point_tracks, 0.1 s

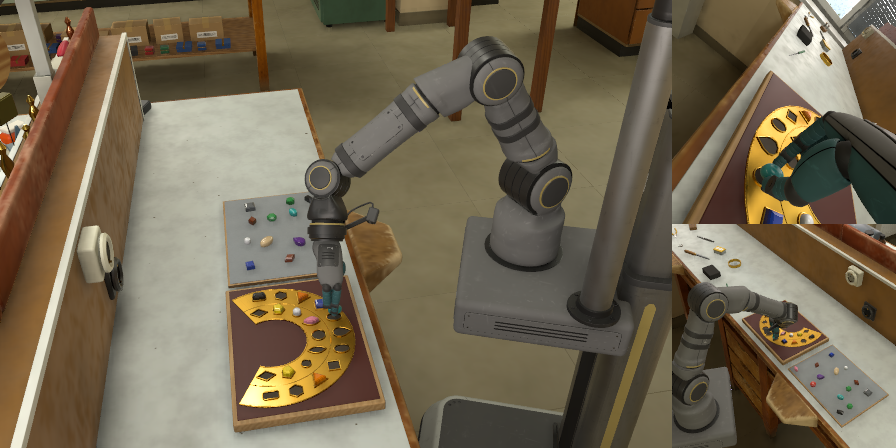R -2 141 1141, 3 82 57, -7 57 -82, 5, tips 12 26 104, 13 50 106, 5 38 55. Base. Camera 808, -3 -82 -57
0: (331.0, 249.4, 1.072)
1: (334.1, 300.4, 1.151)
2: (333.0, 310.4, 1.131)
3: (0.012, 0.026, 0.104)
4: (0.013, 0.050, 0.106)
5: (0.005, 0.038, 0.055)
base: (0.000, 0.000, 0.000)

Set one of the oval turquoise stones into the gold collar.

0: (330.7, 249.7, 1.077)
1: (332.9, 303.1, 1.151)
2: (332.1, 310.7, 1.134)
3: (0.013, 0.033, 0.103)
4: (0.014, 0.043, 0.103)
5: (0.005, 0.037, 0.055)
